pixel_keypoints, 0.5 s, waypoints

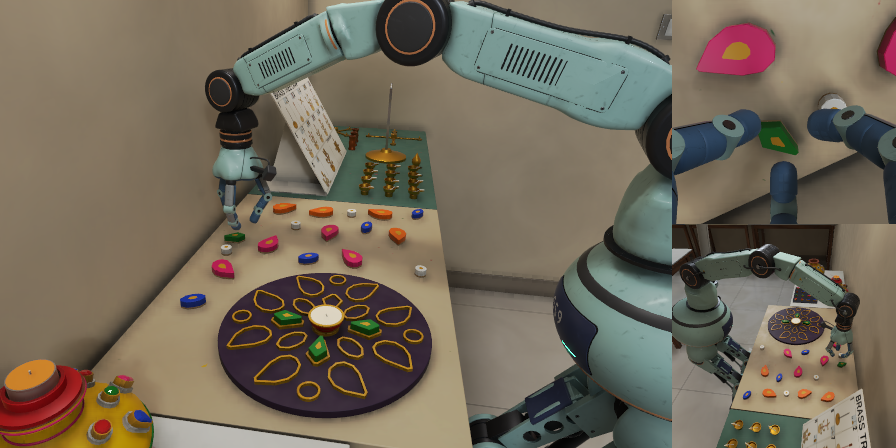R -192 -12 913, -3 91 41, -94 12 -33, 33, tips 0 -25 146, 21 12 146, -21 12 146. Base. Camera 1209, 3 -90 -43

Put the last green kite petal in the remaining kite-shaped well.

R399417537414497532392500541t500500500i500500500m500500500 B500500500
